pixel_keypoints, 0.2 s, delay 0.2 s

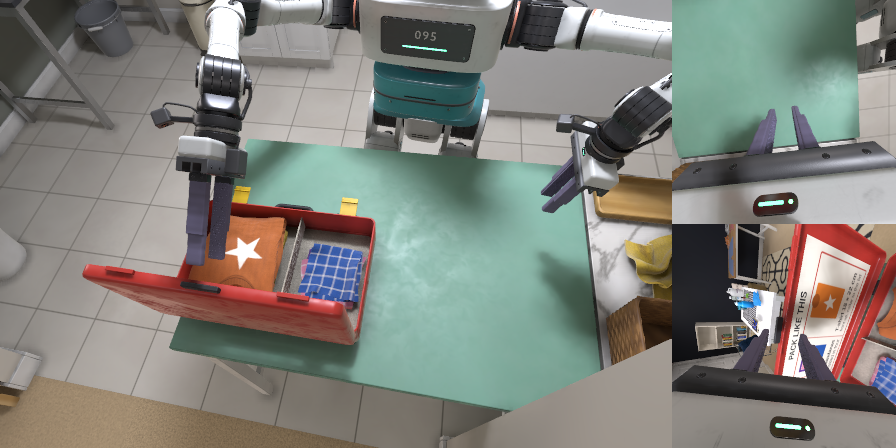R -194 45 633, -10 99 7, 18 -5 98, 56. L 445 -52 877, -11 47 88, 18 -86 48, 30. Base. Camera 932, -9 -50 -86

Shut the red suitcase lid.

R376434494 L747411500 B500500500
